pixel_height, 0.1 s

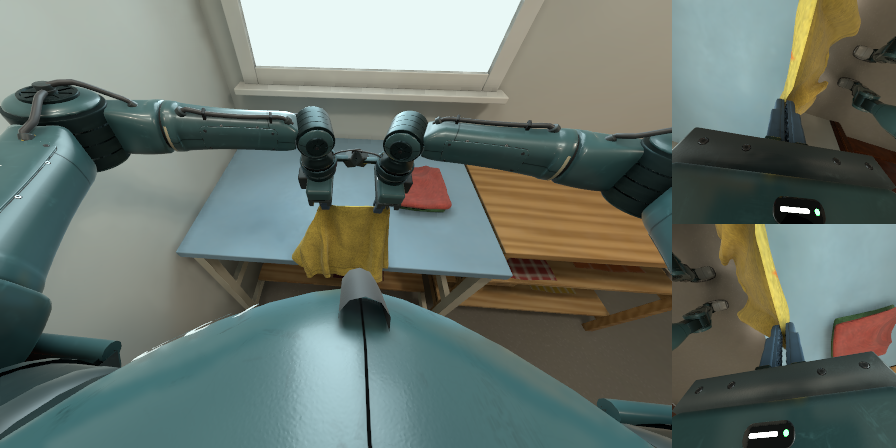R 103 404 371, -5 98 18, 4 -18 98, 7. L -25 400 378, 5 98 17, -5 18 -98, 2. Base. Head 5 52. Camera 615, 0 79 62, 100 0 0

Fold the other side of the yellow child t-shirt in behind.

R377206212500500500501 L324203215500500500498 B501500500
